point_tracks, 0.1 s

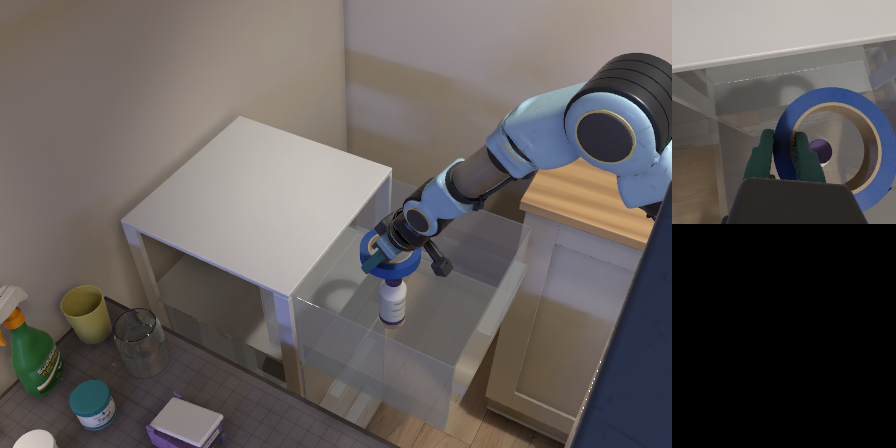R 67 70 1243, -32 39 86, 72 -50 49, 19. Camera 1796, -3 -71 -70
0: (399.0, 236.9, 1.139)
1: (365.0, 267.7, 1.233)
2: (379.9, 256.4, 1.252)

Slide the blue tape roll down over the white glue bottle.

0: (399.8, 254.5, 1.160)
1: (370.3, 280.5, 1.259)
2: (377.9, 274.7, 1.269)
